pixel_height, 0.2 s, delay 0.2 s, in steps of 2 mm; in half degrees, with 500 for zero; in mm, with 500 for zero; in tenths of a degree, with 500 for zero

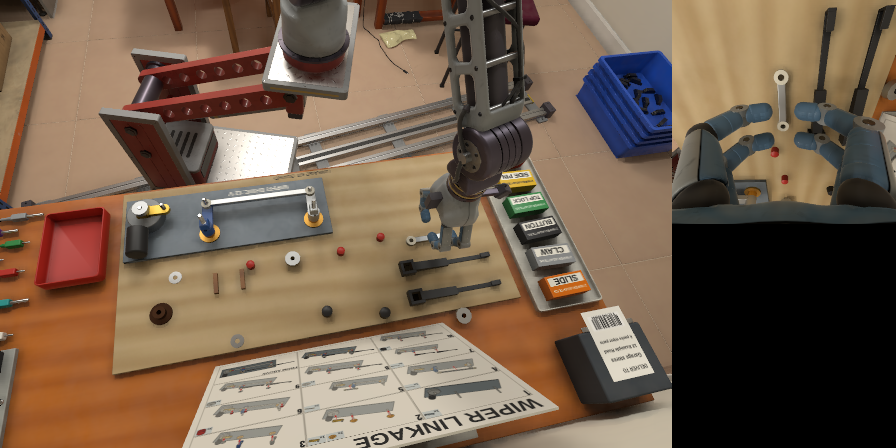R 232 643 323, 0 100 0, 19 0 -98, 21, tips 18 -19 130, 18 18 130, -18 19 130, -18 -19 130. Base. Camera 1508, 5 89 45, 100 -5 0

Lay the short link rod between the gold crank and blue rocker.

R427238405500500500501t500499500i500500500m500500500r500500500 B500500500
